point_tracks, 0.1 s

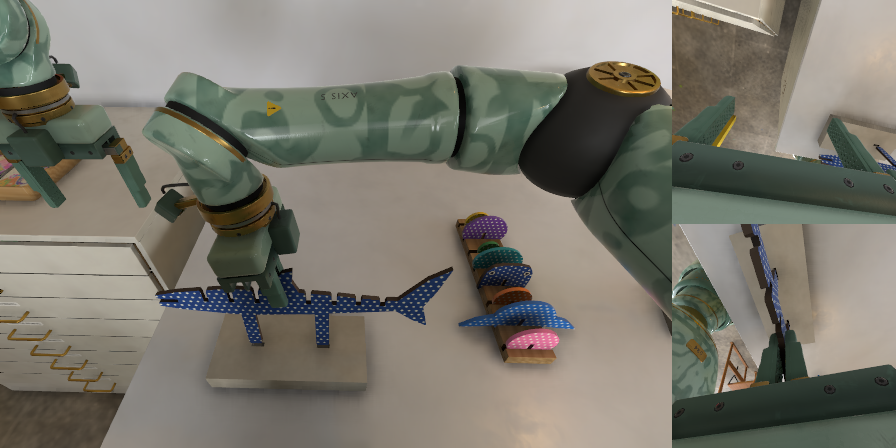R -70 85 393, 17 76 62, 3 -64 77, 6. L -327 -37 441, 0 73 69, 100 0 0, 110. Base. Head 0 43. Camera 485, 0 -73 -69
0: (243.8, 215.9, 0.318)
1: (275.8, 300.6, 0.383)
2: (279.3, 283.8, 0.403)
10: (42.3, 111.5, 0.359)
11: (144.3, 195.8, 0.441)
12: (49.6, 195.9, 0.441)
base: (0.000, 0.000, 0.000)
head: (-0.001, 0.758)

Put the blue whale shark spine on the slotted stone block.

0: (243.8, 221.0, 0.321)
1: (276.4, 302.3, 0.388)
2: (279.1, 289.1, 0.404)
10: (42.1, 111.6, 0.359)
11: (144.1, 195.8, 0.441)
12: (49.4, 195.8, 0.441)
